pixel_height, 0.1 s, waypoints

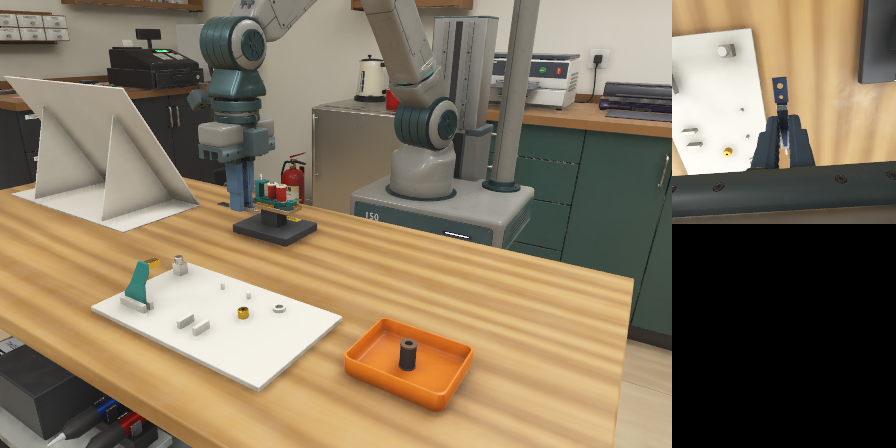R -140 233 699, -1 100 0, 54 1 84, 9. Base. Camera 353, 0 36 93, 100 -1 0

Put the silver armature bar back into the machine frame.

R258177137501498500492 B500500500
